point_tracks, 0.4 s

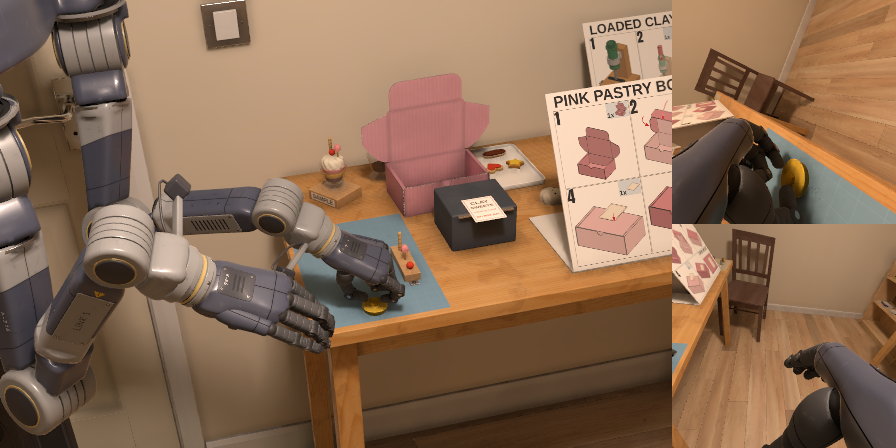R -69 119 1043, 22 54 81, 97 -3 -24, 96, tips 15 -12 123, 21 106 124, 4 106 125, -13 107 122, -28 104 102. L 65 125 1387, 24 65 72, -94 -3 34, 10, tips 17 -29 106, 18 -64 107, 7 -44 74, -10 -40 66, -21 -39 60. Base. Camera 828, -7 -86 -51
0: (248.8, 272.1, 0.945)
1: (233.7, 321.0, 1.057)
2: (324.6, 320.6, 1.029)
3: (0.015, -0.012, 0.123)
4: (0.021, 0.106, 0.124)
5: (0.004, 0.106, 0.125)
6: (-0.013, 0.107, 0.122)
7: (-0.028, 0.104, 0.102)
10: (358.9, 253.6, 1.300)
11: (366.1, 299.3, 1.392)
12: (383.8, 300.4, 1.382)
13: (0.017, -0.029, 0.106)
14: (0.018, -0.064, 0.107)
15: (0.007, -0.044, 0.074)
16: (-0.010, -0.040, 0.066)
17: (-0.021, -0.039, 0.060)
base: (0.000, 0.000, 0.000)

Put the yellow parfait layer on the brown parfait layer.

0: (248.7, 272.3, 0.945)
1: (233.7, 321.2, 1.057)
2: (324.5, 320.7, 1.029)
10: (359.1, 257.6, 1.304)
11: (366.4, 302.9, 1.395)
12: (384.0, 304.1, 1.385)
